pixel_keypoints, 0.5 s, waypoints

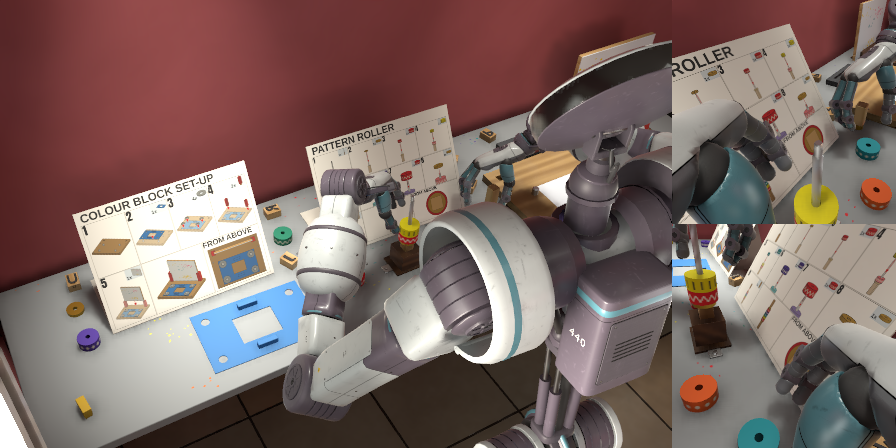R 402 -65 2079, -13 93 33, -97 -19 14, 68, tips 21 14 153, 34 102 155, 9 102 155. L 146 -24 1899, 44 65 61, -10 72 -69, 68, tips 21 -14 153, 33 -102 155, 9 -102 154. Base. Camera 1467, 2 -72 -70

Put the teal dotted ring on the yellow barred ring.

R651427509657493510629486508t501505500i500497500m500497500 L493449479516518481513476484t500500500i500500500m500499500 B500500500
